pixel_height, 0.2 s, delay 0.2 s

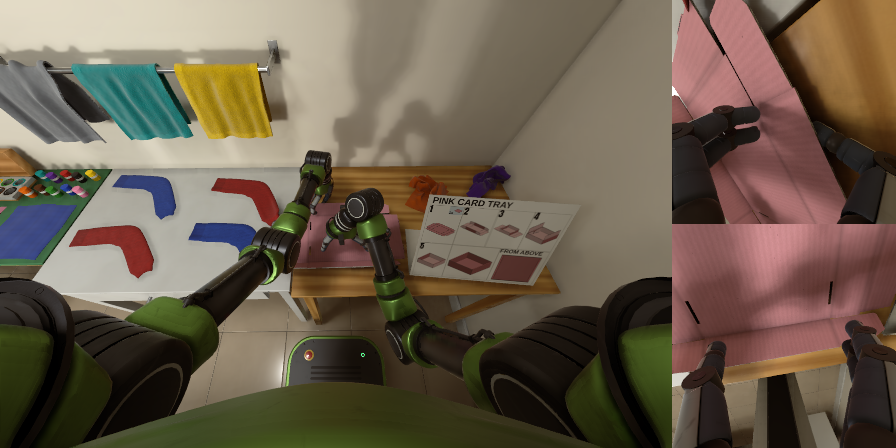R 31 673 338, 14 99 0, 99 -14 1, 126, tips 0 -76 146, 12 74 147, -12 74 147. L -79 754 545, -25 89 -38, 49 45 74, 46, tips 0 32 130, 12 -31 131, -12 -31 130. Base. Head 0 57. Camera 769, 0 84 54, 100 0 0

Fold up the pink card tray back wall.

R345237062500500509500t500500500i500500500m500500500 L316210015500500500501t500500501i500500500m500500500 B500500500
